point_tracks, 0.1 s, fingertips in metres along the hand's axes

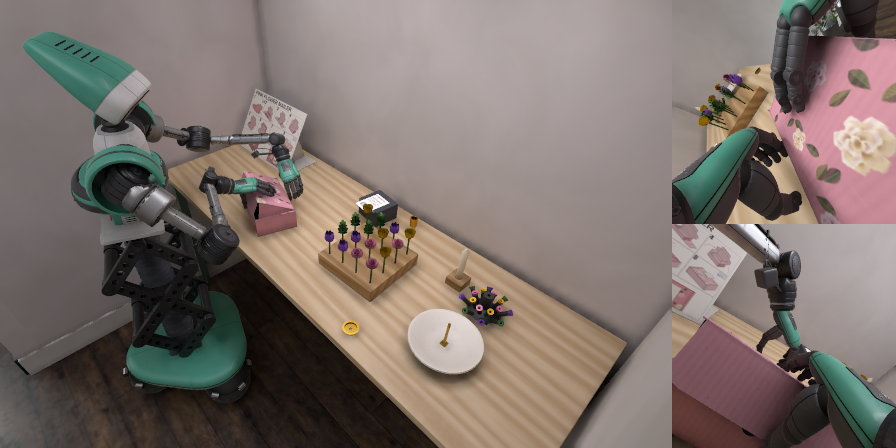R -304 -104 1568, 35 56 75, 83 -56 3, 96, tips 15 -17 121, 21 98 124, 4 111 129, -13 99 123, -28 93 108. L -193 -131 1654, 12 72 68, -34 -61 71, 50, tips 15 -14 124, 22 -79 125, 4 -79 125, -12 -80 122, -28 -82 109. Base. Camera 1026, -1 -77 -64
0: (242.0, 176.8, 1.478)
1: (245.7, 204.7, 1.566)
2: (270.2, 188.4, 1.570)
3 thumb: (0.015, -0.017, 0.121)
4 index: (0.021, 0.098, 0.124)
5 middle: (0.004, 0.111, 0.129)
6 ring: (-0.013, 0.099, 0.123)
7 little: (-0.028, 0.093, 0.108)
10: (282.8, 168.0, 1.573)
11: (286.6, 186.9, 1.679)
12: (291.0, 196.3, 1.629)
13 thumb: (0.015, -0.014, 0.124)
14 index: (0.022, -0.079, 0.125)
15 middle: (0.004, -0.079, 0.125)
16 ring: (-0.012, -0.080, 0.122)
17 little: (-0.028, -0.082, 0.109)
base: (0.000, 0.000, 0.000)

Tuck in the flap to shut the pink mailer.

0: (241.5, 174.8, 1.475)
1: (246.9, 202.1, 1.564)
2: (269.9, 186.5, 1.563)
3 thumb: (0.015, -0.010, 0.124)
4 index: (0.020, 0.082, 0.126)
5 middle: (0.004, 0.108, 0.129)
6 ring: (-0.012, 0.092, 0.124)
7 little: (-0.028, 0.094, 0.108)
10: (282.7, 168.2, 1.571)
11: (286.6, 187.1, 1.678)
12: (290.9, 196.6, 1.628)
14 index: (0.021, -0.079, 0.125)
16 ring: (-0.013, -0.081, 0.122)
